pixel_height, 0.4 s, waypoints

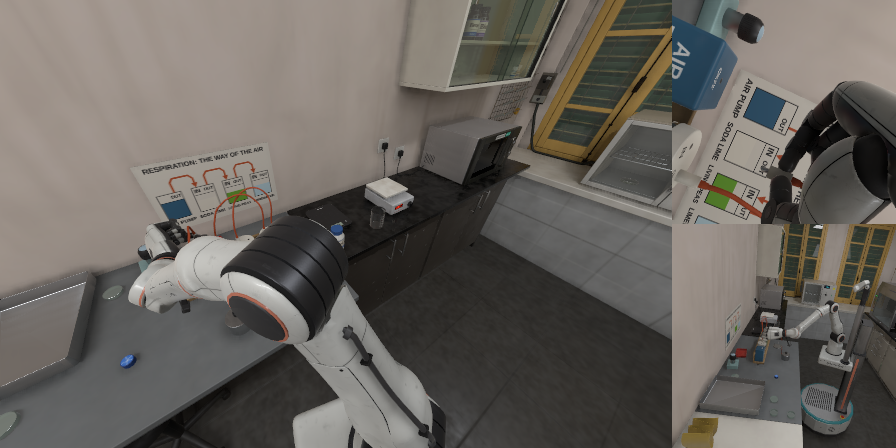R -453 474 557, 19 23 96, -98 -3 20, 0, tips 26 51 154, 26 79 157, 9 64 88, -14 62 79, -31 59 72. Base. Camera 719, 0 62 79, 100 0 0

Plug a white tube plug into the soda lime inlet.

R203238206487500500500t501511495i502490495m500500500r500500500l501500500 B500500500
